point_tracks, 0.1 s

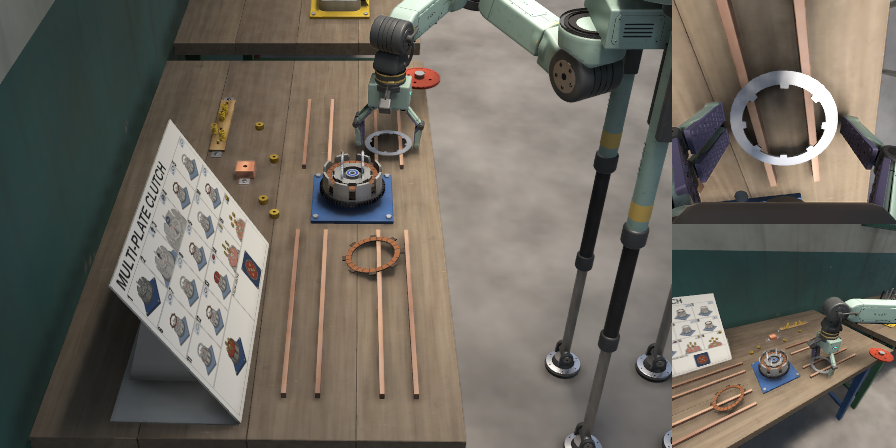R 111 -175 1953, 1 80 60, 98 11 -16, 108. Base. Camera 1052, -1 -80 -60
0: (388.8, 91.2, 1.880)
1: (357.7, 138.1, 1.963)
2: (417.1, 143.8, 1.943)
base: (0.000, 0.000, 0.000)

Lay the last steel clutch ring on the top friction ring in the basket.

0: (388.8, 91.2, 1.880)
1: (361.6, 138.4, 1.961)
2: (413.1, 143.4, 1.944)
